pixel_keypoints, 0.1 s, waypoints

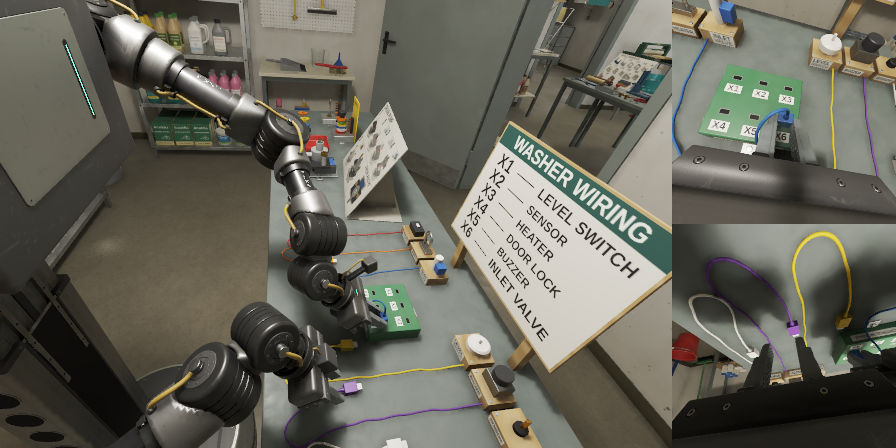R -2 286 557, 45 65 61, -14 -63 77, 32. L 93 205 690, 66 52 54, 13 63 -76, 19. Base. Camera 638, 8 -78 -62

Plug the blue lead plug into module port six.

R464701502500762502496717502 L507606502542644514540633493 B499500500
